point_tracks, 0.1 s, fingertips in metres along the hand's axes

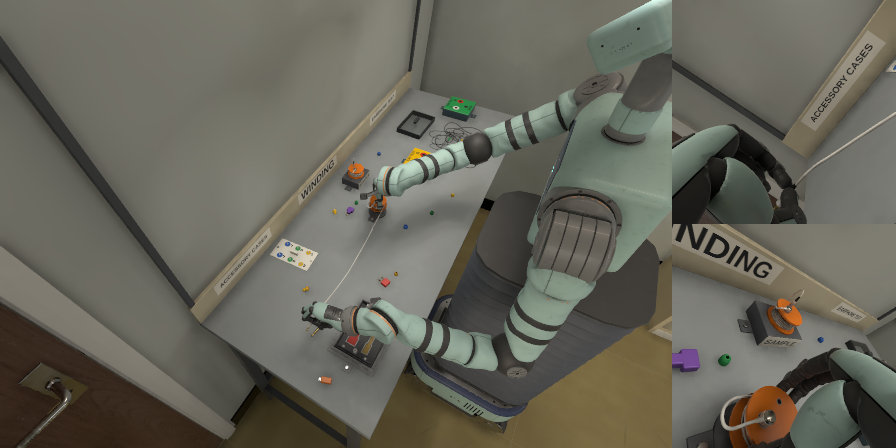R 137 -79 1157, 3 63 78, -7 -78 63, 50, tips 13 8 105, 18 71 106, 3 70 105. L -63 239 866, -50 53 68, 82 55 17, 0, tips 14 -31 91, 16 -45 92, 5 -37 57. Base. Camera 906, -3 -64 -77
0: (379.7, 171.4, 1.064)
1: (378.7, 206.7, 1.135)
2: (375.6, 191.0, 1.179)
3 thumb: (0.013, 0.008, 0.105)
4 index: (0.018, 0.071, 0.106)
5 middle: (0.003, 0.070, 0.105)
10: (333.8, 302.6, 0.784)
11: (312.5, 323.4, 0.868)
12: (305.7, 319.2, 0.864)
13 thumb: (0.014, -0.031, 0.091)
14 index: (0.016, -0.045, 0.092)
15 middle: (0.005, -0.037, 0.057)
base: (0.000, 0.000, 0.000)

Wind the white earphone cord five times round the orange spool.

0: (379.5, 171.3, 1.065)
1: (381.7, 204.1, 1.142)
2: (372.7, 193.4, 1.173)
3 thumb: (0.014, 0.012, 0.105)
4 index: (0.018, 0.068, 0.105)
5 middle: (0.003, 0.068, 0.105)
10: (335.3, 299.4, 0.791)
11: (314.5, 320.4, 0.875)
12: (307.7, 316.2, 0.871)
13 thumb: (0.015, -0.034, 0.089)
14 index: (0.016, -0.042, 0.090)
